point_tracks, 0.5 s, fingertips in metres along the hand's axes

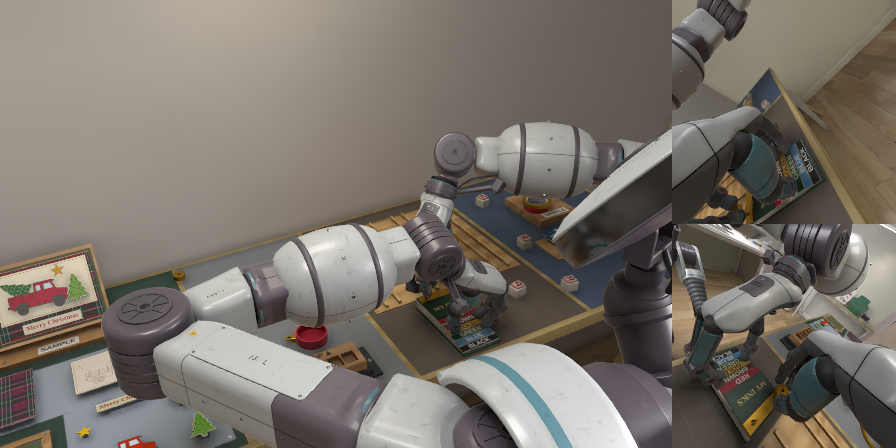R 177 114 1268, 3 88 48, -64 38 -67, 16, tips 21 37 153, 34 74 154, 9 74 154. L 251 180 1214, -5 73 69, -90 27 -35, 41, tips 21 -28 153, 34 -88 155, 9 -89 155. Base. Camera 819, -5 -86 -51
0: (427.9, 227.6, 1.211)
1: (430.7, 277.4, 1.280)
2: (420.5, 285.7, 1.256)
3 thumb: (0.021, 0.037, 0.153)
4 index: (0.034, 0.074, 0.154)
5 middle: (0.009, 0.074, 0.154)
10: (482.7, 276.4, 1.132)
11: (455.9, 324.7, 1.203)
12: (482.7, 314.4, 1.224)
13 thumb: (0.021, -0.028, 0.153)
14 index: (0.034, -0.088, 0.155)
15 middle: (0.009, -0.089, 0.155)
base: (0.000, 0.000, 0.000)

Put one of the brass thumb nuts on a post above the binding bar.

0: (426.5, 227.7, 1.219)
1: (427.5, 279.3, 1.282)
2: (421.5, 284.1, 1.267)
3 thumb: (0.021, 0.045, 0.151)
4 index: (0.033, 0.070, 0.153)
5 middle: (0.009, 0.069, 0.152)
10: (481.6, 281.1, 1.138)
11: (454.0, 329.3, 1.209)
12: (482.1, 318.5, 1.231)
13 thumb: (0.024, -0.026, 0.153)
14 index: (0.035, -0.092, 0.155)
